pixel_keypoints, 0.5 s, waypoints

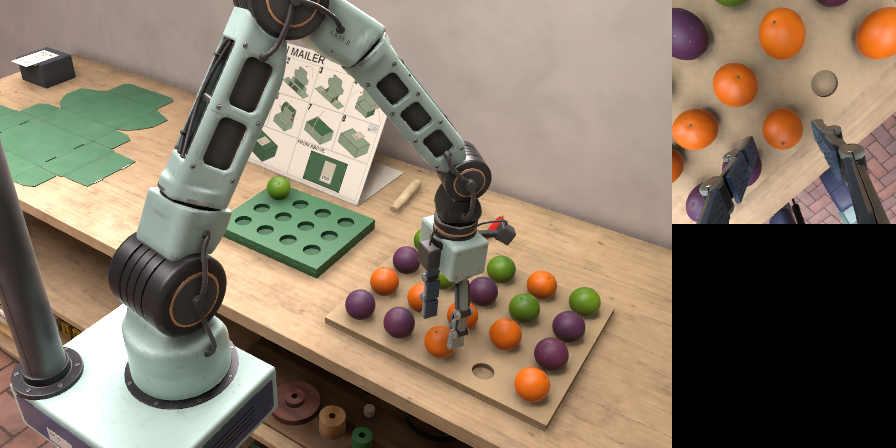R 173 157 1120, -1 83 56, 41 52 -75, 67. Base. Camera 842, 0 -83 -56

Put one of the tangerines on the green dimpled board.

R611583520591644517617690522
